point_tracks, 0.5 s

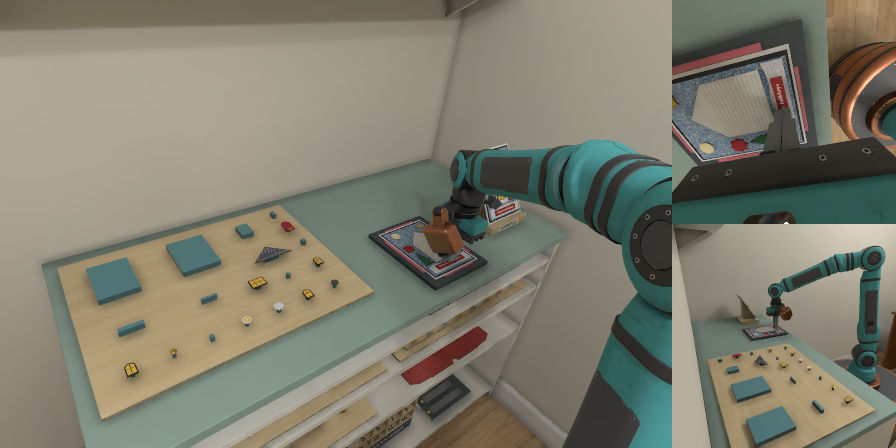R 275 74 1012, -8 83 55, 58 48 -66, 0. Camera 1417, 8 -83 -55
0: (461.9, 211.4, 0.946)
1: (446.7, 251.8, 1.018)
2: (453.1, 256.2, 1.005)

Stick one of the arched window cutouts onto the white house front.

0: (428.9, 212.0, 0.888)
1: (409.5, 250.4, 0.972)
2: (427.8, 264.2, 0.934)
